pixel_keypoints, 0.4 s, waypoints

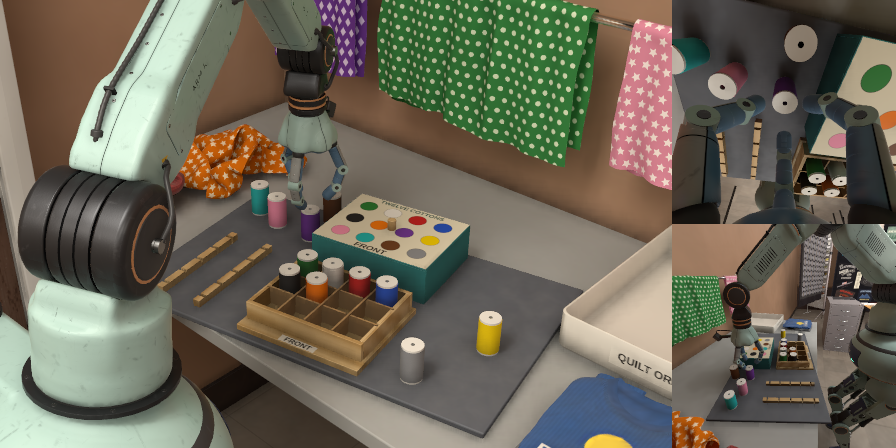R -45 -52 1534, 0 86 51, 62 40 -67, 44, tips 0 -30 146, 26 15 146, -26 15 147. Base. Camera 1603, 0 -86 -50

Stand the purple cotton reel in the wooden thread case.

R472373509462458509486481508t500500500i500500500m500500500 B500500500
